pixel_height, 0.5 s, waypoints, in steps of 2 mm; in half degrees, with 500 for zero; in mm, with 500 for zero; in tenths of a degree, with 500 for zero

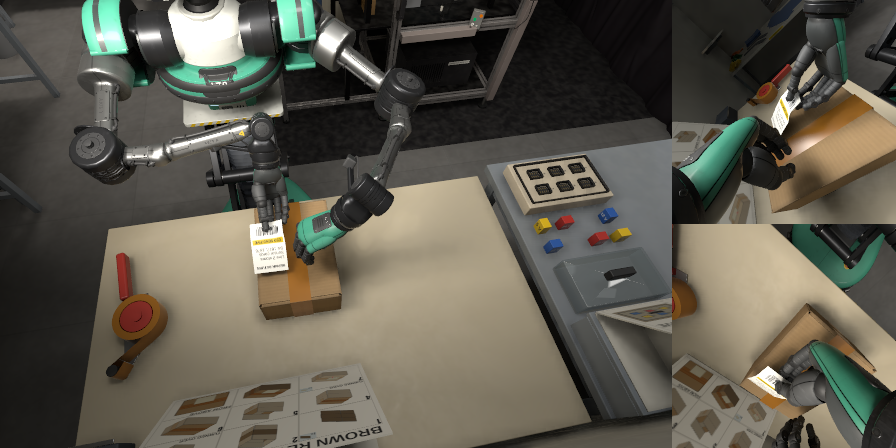R -157 737 430, 12 34 -93, -11 94 32, 0, tips 15 43 124, 20 53 125, 4 53 125, -12 49 122, -27 50 110. L -42 740 384, -1 100 0, 99 1 16, 12, tips 15 -33 124, 21 -61 125, 4 -61 126, -12 -61 122, -28 -63 109. Base. Camera 1711, 0 86 51, 100 0 0

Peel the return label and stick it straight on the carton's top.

R271226482500500500500t502515494i499491496m500495497r500500500l500500500 L309249480500501499501t500500500i500500500m500500500r500500500l500499500 B500500500
